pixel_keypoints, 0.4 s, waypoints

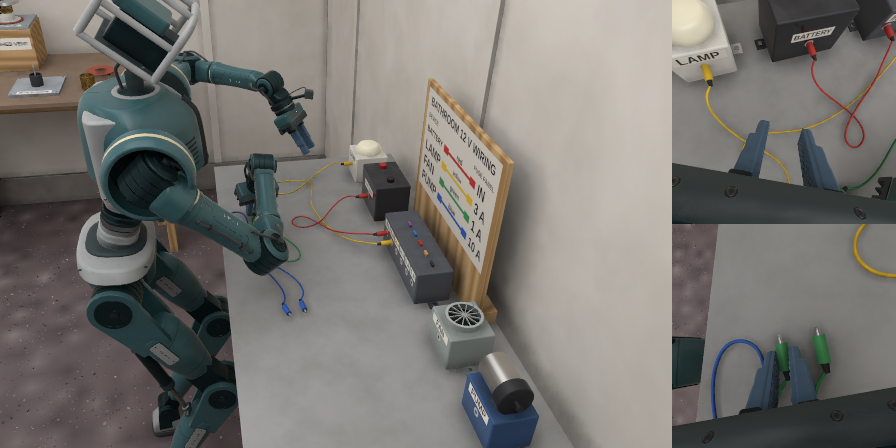R -239 -39 1742, -24 53 81, 88 -24 41, 12. L -83 -226 1782, 49 81 32, -31 51 -81, 32. Base. Camera 957, 3 -83 -56

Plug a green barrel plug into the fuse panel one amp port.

R423436493414474495420472492 L450331500 B500500500
